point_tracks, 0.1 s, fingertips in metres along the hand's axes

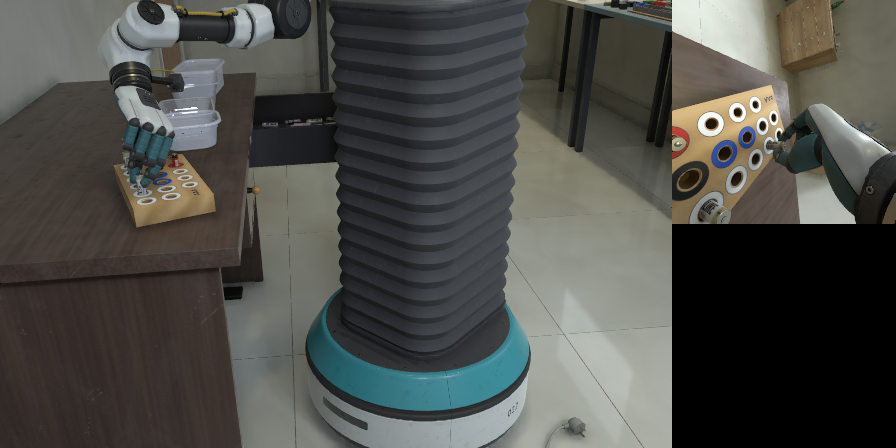R -309 -75 1007, -27 96 5, 77 25 -59, 3, tips 16 34 124, 16 59 126, 6 45 66, -10 42 59, -21 40 53. Base. Camera 1141, -3 -91 -42
0: (159.0, 102.2, 1.001)
1: (135.3, 174.3, 1.014)
2: (143.8, 177.3, 1.000)
3 thumb: (0.016, 0.034, 0.124)
4 index: (0.016, 0.059, 0.126)
5 middle: (0.006, 0.045, 0.066)
6 ring: (-0.010, 0.042, 0.059)
7 little: (-0.021, 0.040, 0.053)
base: (0.000, 0.000, 0.000)

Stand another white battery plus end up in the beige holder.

0: (159.6, 104.1, 1.002)
1: (136.3, 176.3, 1.014)
2: (143.9, 179.0, 1.002)
3 thumb: (0.017, 0.038, 0.123)
4 index: (0.017, 0.054, 0.124)
5 middle: (0.006, 0.044, 0.066)
6 ring: (-0.010, 0.042, 0.058)
7 little: (-0.021, 0.041, 0.053)
